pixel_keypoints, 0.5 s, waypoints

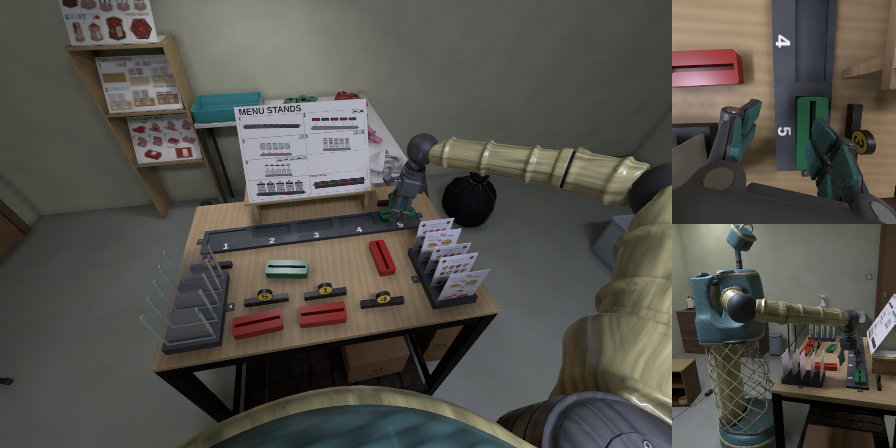R 206 -46 941, -16 70 70, 13 -68 72, 67. Base. Head -19 44. Camera 679, 0 -72 -69

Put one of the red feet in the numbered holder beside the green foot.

R564451445546504459566485446 B500500500
